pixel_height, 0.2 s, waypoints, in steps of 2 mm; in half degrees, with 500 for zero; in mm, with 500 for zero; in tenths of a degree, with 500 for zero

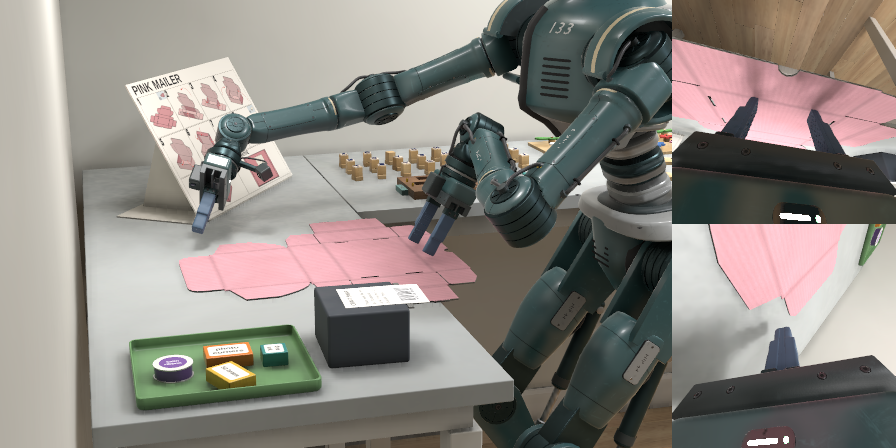R -254 541 1917, -26 64 -72, 12 -72 -68, 0. L 140 558 1850, -49 86 -13, 25 -1 -97, 70. Base. Camera 1384, -1 27 96, 100 2 0

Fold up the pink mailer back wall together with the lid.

R196230418501501500500 L422249405501500500500 B500500500
